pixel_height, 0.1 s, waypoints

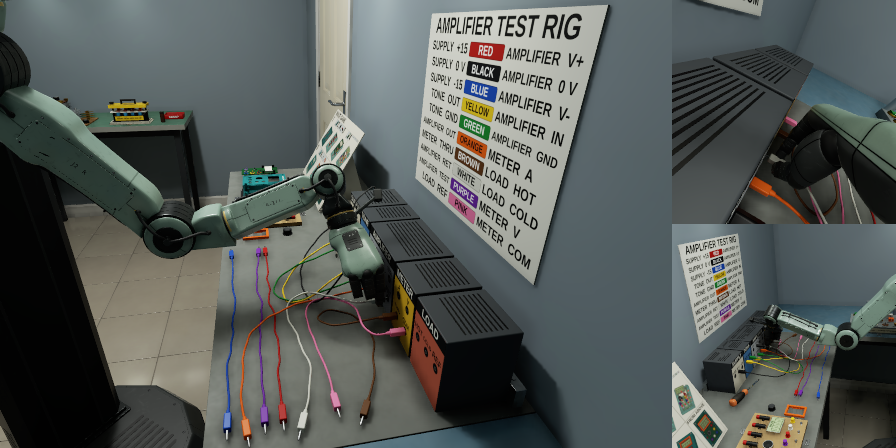R 89 522 720, 23 97 5, 23 0 -97, 0, tips 21 42 148, 24 67 151, 8 54 76, -14 52 67. Base. Camera 576, 0 44 90, 100 -1 0

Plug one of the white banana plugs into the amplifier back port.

R376294054499500502500t501519494i502478492m500499501r500500500 B500500500
